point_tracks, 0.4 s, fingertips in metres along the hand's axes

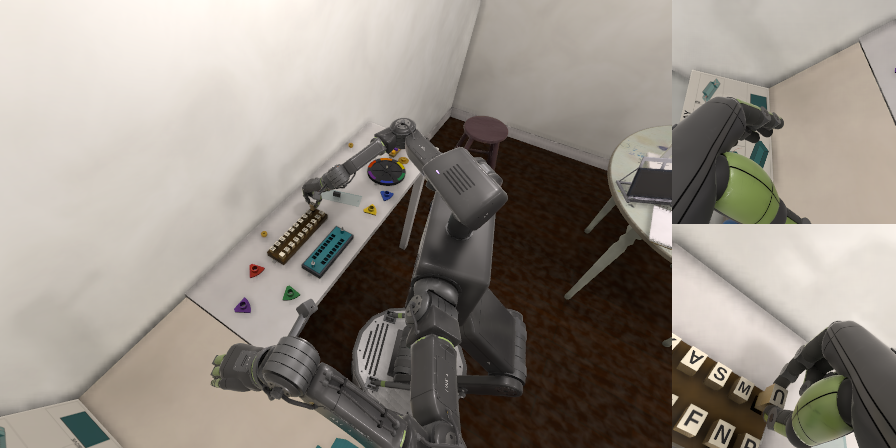R -93 -82 1399, -3 63 78, -83 -45 33, 6, tips 15 31 124, 17 59 125, 6 44 71, -10 40 62, -21 39 56. L -156 287 681, 0 64 77, 94 25 -21, 96, tips 15 12 123, 21 -106 124, 4 -106 125, -13 -107 122, -28 -104 102. Base. Camera 1087, 0 -64 -77
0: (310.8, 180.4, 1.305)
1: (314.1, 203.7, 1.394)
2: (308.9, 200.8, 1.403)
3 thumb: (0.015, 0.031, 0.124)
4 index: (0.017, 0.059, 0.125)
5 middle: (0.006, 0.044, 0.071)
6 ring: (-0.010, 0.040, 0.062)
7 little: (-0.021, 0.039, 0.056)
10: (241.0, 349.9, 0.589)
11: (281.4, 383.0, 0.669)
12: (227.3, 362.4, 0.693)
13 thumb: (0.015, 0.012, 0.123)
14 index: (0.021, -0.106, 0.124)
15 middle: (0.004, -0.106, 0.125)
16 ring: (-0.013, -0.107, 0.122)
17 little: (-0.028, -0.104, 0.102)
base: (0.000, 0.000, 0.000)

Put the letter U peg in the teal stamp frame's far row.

0: (310.7, 178.0, 1.277)
1: (313.3, 201.7, 1.367)
2: (309.9, 198.9, 1.375)
3 thumb: (0.017, 0.048, 0.119)
4 index: (0.019, 0.044, 0.120)
5 middle: (0.006, 0.044, 0.066)
6 ring: (-0.009, 0.040, 0.058)
7 little: (-0.021, 0.040, 0.053)
10: (241.3, 349.6, 0.589)
11: (281.6, 382.9, 0.669)
12: (227.5, 362.3, 0.693)
